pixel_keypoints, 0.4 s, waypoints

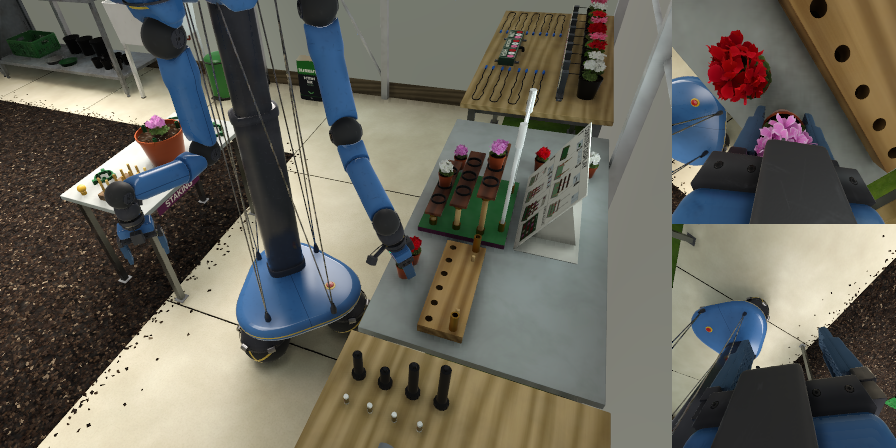R -563 89 1376, 8 75 66, -93 29 -22, 94. L 217 135 1417, 35 63 69, 35 60 -72, 52. Base. Camera 1097, -8 -75 -66

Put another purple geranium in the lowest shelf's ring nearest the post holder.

R299498500 L550506475565554476557534473 B500500500
